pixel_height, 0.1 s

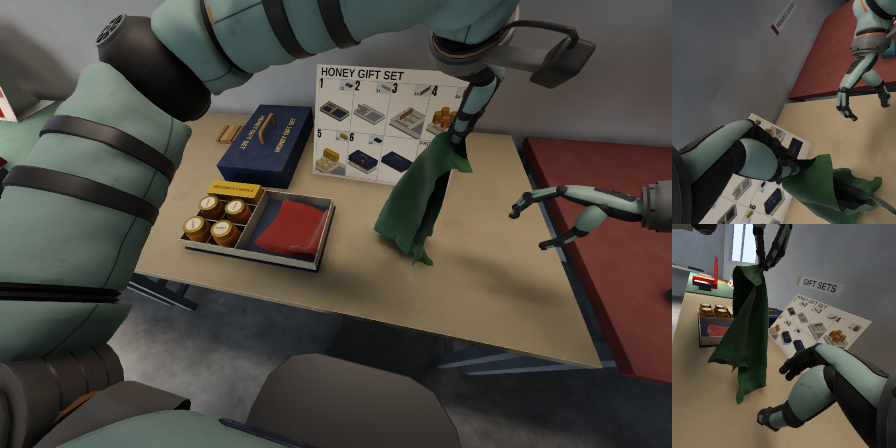R 317 327 213, -51 86 -11, -41 -12 90, 51, tips 13 8 105, 17 71 105, 3 71 105. L 160 186 279, 0 100 1, -68 1 -73, 0, tips 16 -34 106, 18 -42 105, 3 -41 107. Base. Camera 511, -3 82 58, 100 4 0

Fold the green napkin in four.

R530227182494512511500t500500500i500501500m500500500 L458125335500486500500t500474488i498515493m501511494
